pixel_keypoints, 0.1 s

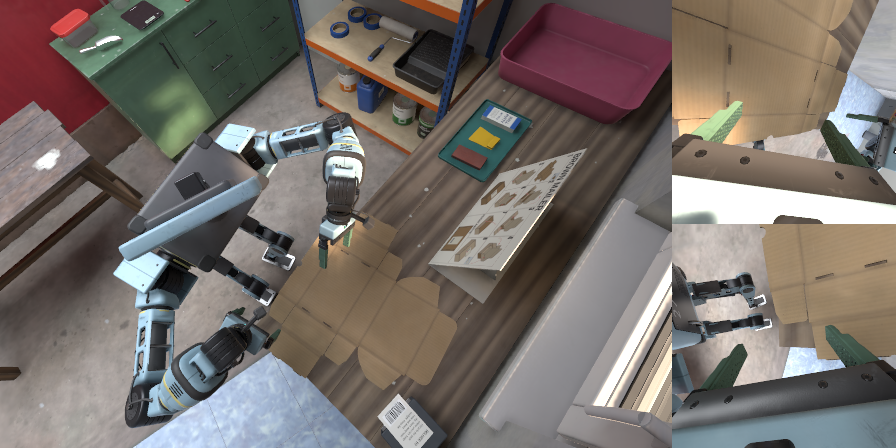R -218 278 920, 15 2 99, 87 48 -14, 110. L -2 83 943, -7 81 59, -56 46 -69, 110. Base. Camera 1841, -12 -41 -91

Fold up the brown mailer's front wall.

R414641503412610503450646502 L502491499485559499510525499 B500500500
